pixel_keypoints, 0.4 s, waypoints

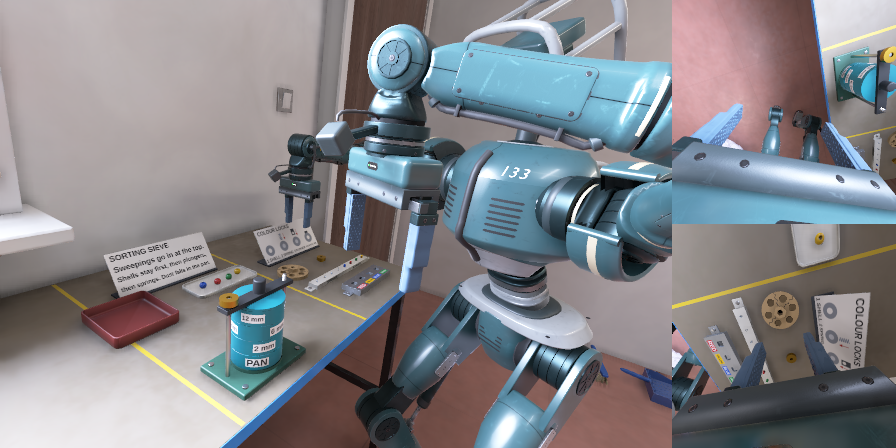R -108 -9 995, -9 96 28, -83 -22 51, 54. L 49 40 410, -10 95 28, -46 -30 84, 110. Base. Camera 439, 10 -95 -28

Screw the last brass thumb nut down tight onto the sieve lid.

R480443580488504587466498567 L556394500 B500500500
